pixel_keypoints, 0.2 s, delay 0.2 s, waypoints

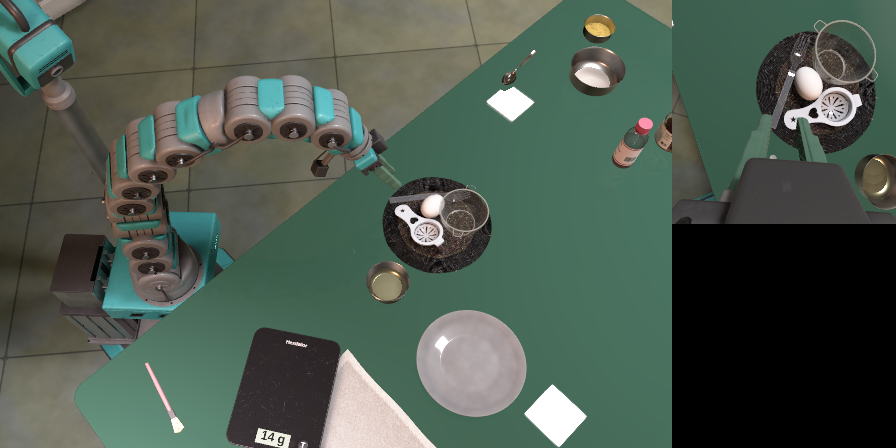R 110 -94 1273, 52 36 77, 29 78 -55, 26. Camera 1945, -4 -46 -89

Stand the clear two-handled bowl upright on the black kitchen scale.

R566405491592427489603452488
